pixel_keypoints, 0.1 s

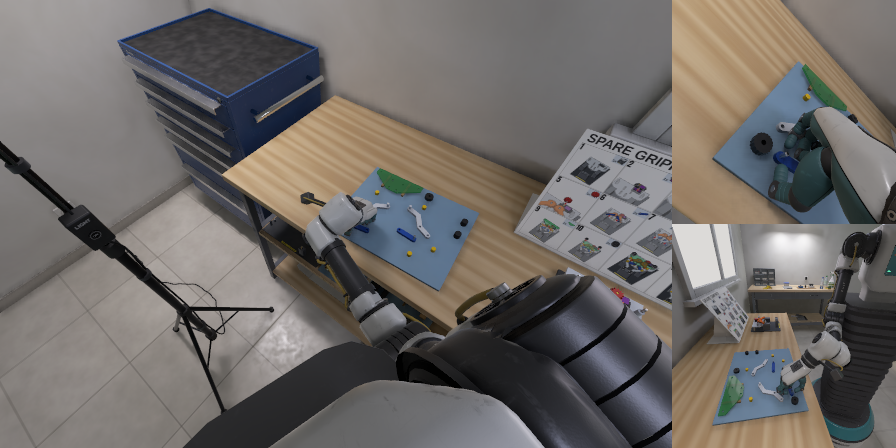R 52 4 849, 2 57 82, 47 -73 49, 12, tips 17 28 106, 18 66 108, 6 44 74, -10 40 66, -21 40 60. Base. Head -31 53. Camera 1494, 0 -59 -80

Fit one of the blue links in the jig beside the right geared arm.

R518462504516506506518498501t500504500i500496500m500500500r500500500l500500500 B500500500 E500500
